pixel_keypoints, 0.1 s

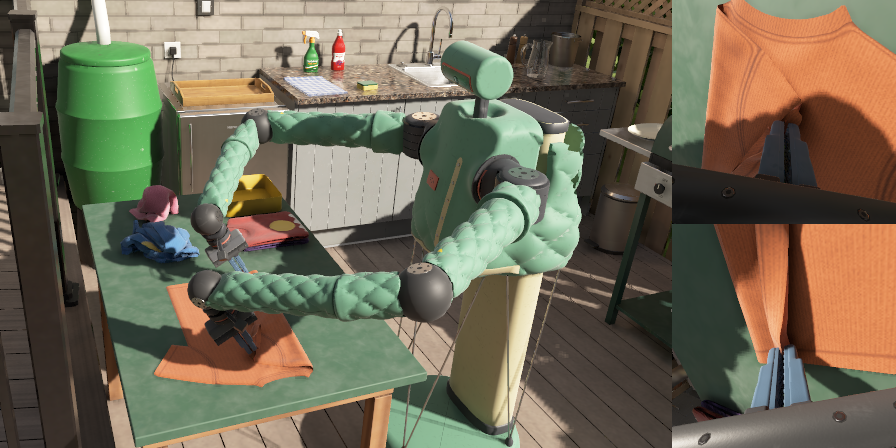R -272 137 2029, 39 72 57, -82 55 -13, 4. L -210 298 1693, 39 72 57, -82 55 -14, 3. Base. Camera 1856, 7 -90 -44

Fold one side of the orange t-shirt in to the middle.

R386527500409568500404572501 L389639502410688502415683502 B500500500
